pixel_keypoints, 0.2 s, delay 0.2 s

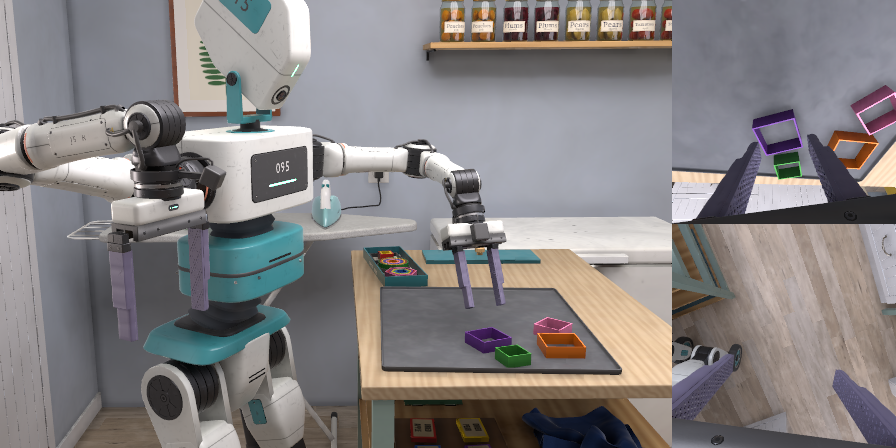R -232 124 978, 1 98 21, -50 18 -85, 128. L 311 161 1500, 13 96 -23, 96 -6 27, 60. Base. Camera 1418, -1 -98 -21

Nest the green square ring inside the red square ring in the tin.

R326506500366612500290659500 L660555432690641431653648429 B500500500
